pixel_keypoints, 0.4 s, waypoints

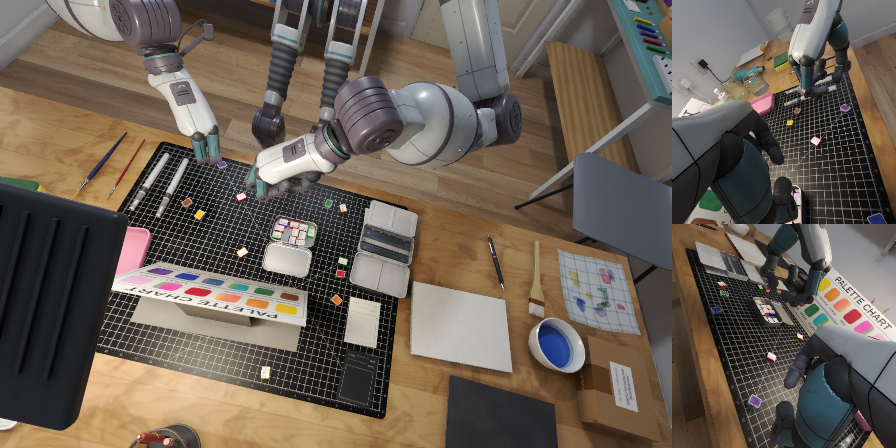R -279 -154 706, -16 50 85, 50 79 -37, 8, tips 24 38 134, 26 79 135, 9 54 93. L -106 -60 649, -17 46 87, 96 -12 25, 8, tips 24 -38 133, 26 -79 135, 9 -54 93. Base. Camera 654, 17 -46 -87

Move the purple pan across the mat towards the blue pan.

R368328513377383515381400511t500500500i500500500m500500499 L448396500451453499440455501t500500500i500501500m500500500 B500500500
